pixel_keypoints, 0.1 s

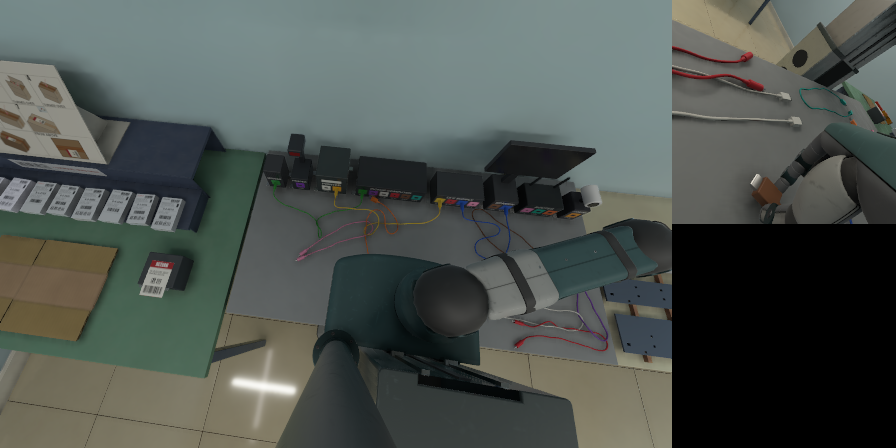R 666 174 872, -6 24 97, -91 39 -15, 5, tips 15 32 124, 15 61 125, 7 44 65. Base. Head 9 69. Camera 903, 0 -36 -93

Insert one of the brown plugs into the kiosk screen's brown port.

R733564459701567464697571465t501511497i502490497m500501498 B500500500
